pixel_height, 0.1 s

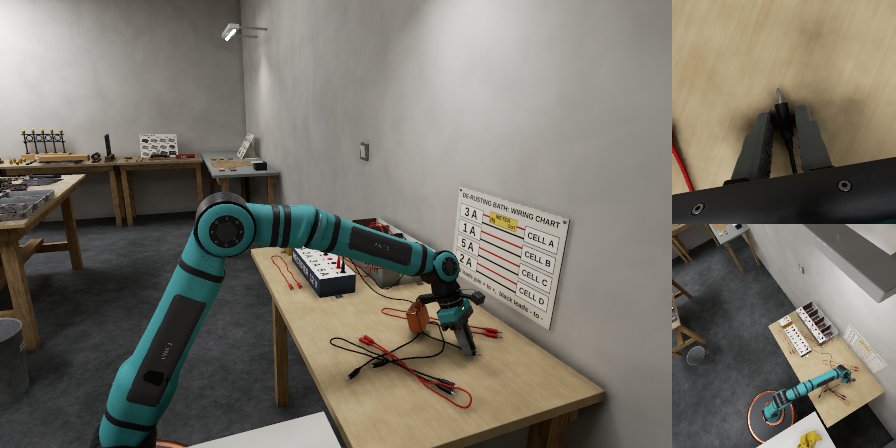R 354 604 921, 37 89 -27, -58 0 -81, 21. Camera 619, 0 28 96, 100 -1 0

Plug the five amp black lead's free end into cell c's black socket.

R468347016500500500479
